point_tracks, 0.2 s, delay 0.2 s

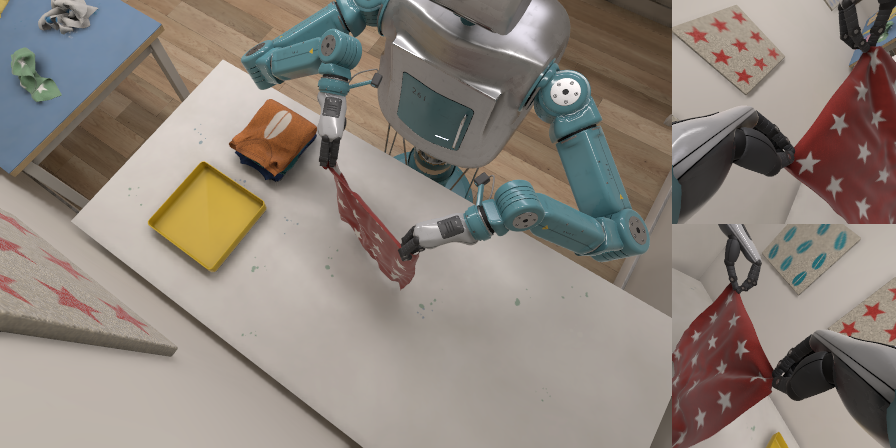R -13 -141 949, -11 67 73, -15 72 -68, 0, tips 16 43 123, 22 54 125, 5 53 124. L 149 53 870, -33 45 83, 91 -9 41, 0, tips 15 -46 121, 20 -54 125, 4 -54 124. Base. Camera 1196, -5 -34 -94
0: (334.6, 110.8, 0.861)
1: (329.6, 155.4, 0.956)
2: (328.1, 161.0, 0.943)
3: (0.016, 0.043, 0.123)
4: (0.022, 0.054, 0.125)
5: (0.005, 0.053, 0.124)
10: (441.9, 222.0, 0.770)
11: (414.1, 248.9, 0.874)
12: (405.7, 250.0, 0.866)
13: (0.015, -0.046, 0.121)
14: (0.020, -0.054, 0.125)
15: (0.004, -0.054, 0.124)
base: (0.000, 0.000, 0.000)

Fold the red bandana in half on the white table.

0: (336.4, 110.2, 0.857)
1: (330.7, 153.6, 0.954)
2: (328.8, 159.4, 0.941)
3: (0.017, 0.057, 0.117)
4: (0.020, 0.043, 0.121)
5: (0.005, 0.050, 0.122)
10: (440.2, 227.4, 0.763)
11: (413.3, 253.3, 0.868)
12: (404.5, 254.4, 0.860)
13: (0.017, -0.056, 0.117)
14: (0.020, -0.044, 0.121)
15: (0.004, -0.050, 0.122)
